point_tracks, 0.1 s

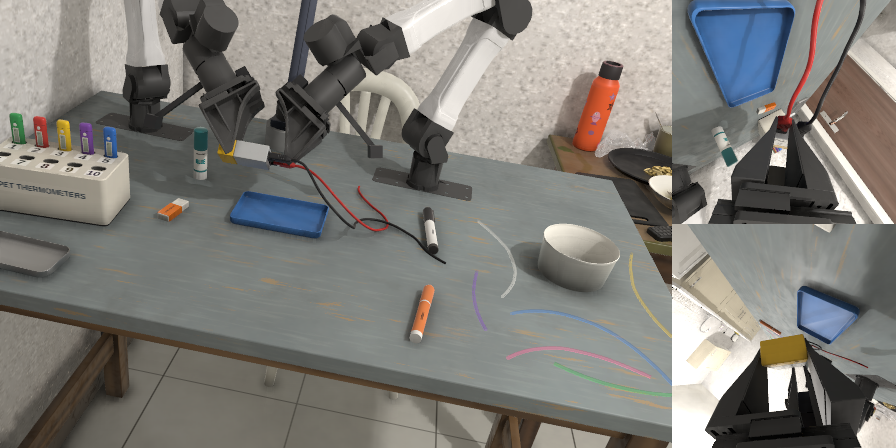R -176 -119 1032, 49 86 -15, -2 18 98, 50. L -73 -106 1043, -70 70 -15, 4 -17 -98, 17. Camera 550, 12 -86 -50
0: (193.6, 89.8, 1.050)
1: (224.1, 143.9, 0.997)
2: (230.5, 156.5, 1.066)
10: (341.5, 110.3, 1.061)
11: (290.2, 155.8, 1.025)
12: (290.9, 161.8, 1.061)

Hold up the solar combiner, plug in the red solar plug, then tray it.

0: (193.4, 88.9, 1.048)
1: (224.0, 144.5, 1.002)
2: (229.3, 155.2, 1.060)
10: (340.4, 110.1, 1.060)
11: (289.2, 156.8, 1.030)
12: (289.8, 161.2, 1.056)
